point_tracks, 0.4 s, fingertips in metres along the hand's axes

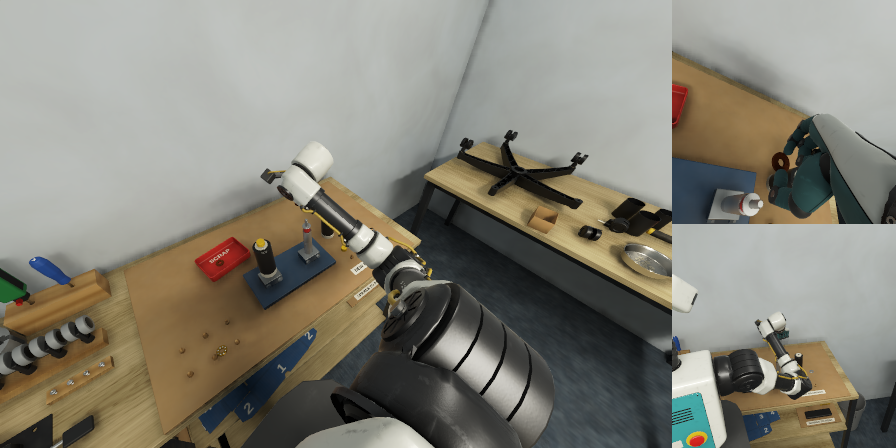R -109 -63 732, -3 71 70, -37 -66 65, 11, tips 17 28 106, 18 65 108, 6 44 67, -10 41 59, -21 41 54. Base. Head -51 42. Camera 701, 3 -72 -70
0: (296.1, 168.3, 0.648)
1: (300.8, 205.6, 0.721)
2: (298.0, 199.5, 0.742)
3 thumb: (0.017, 0.028, 0.106)
4 index: (0.018, 0.065, 0.108)
5 middle: (0.006, 0.044, 0.067)
6 ring: (-0.010, 0.041, 0.059)
7 little: (-0.021, 0.041, 0.054)
base: (0.000, 0.000, 0.000)
head: (-0.896, 0.739)

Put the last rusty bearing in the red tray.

0: (295.3, 168.3, 0.646)
1: (300.1, 205.3, 0.721)
2: (297.6, 199.8, 0.739)
3 thumb: (0.017, 0.030, 0.105)
4 index: (0.018, 0.061, 0.106)
base: (-0.010, 0.024, 0.198)
